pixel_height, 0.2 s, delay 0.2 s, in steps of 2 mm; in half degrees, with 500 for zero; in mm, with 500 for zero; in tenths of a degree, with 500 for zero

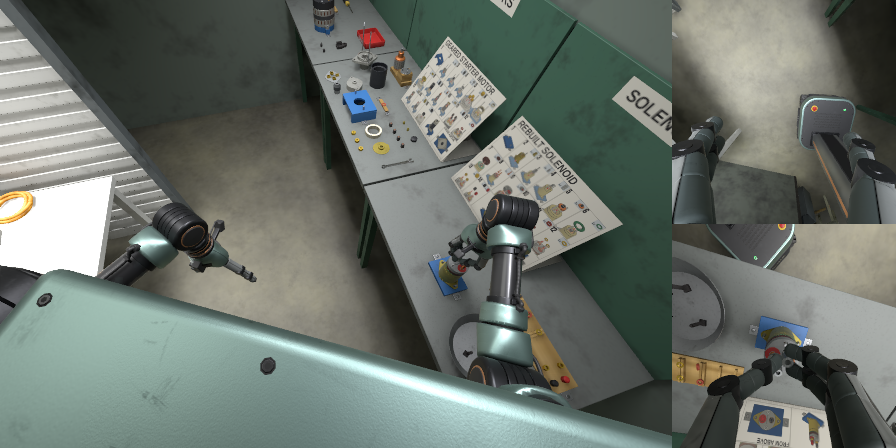R 339 692 295, -1 100 3, -55 -3 83, 2, tips 0 -10 146, 12 9 147, -12 9 147. L -288 681 255, 0 100 0, 97 0 -25, 126, tips 0 75 145, 12 -74 147, -12 -74 147. Base. Camera 1660, 0 86 50, 100 0 0

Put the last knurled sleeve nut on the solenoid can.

R456261470500500500498t500504499i500497499m500498499 L224270490 B500500500
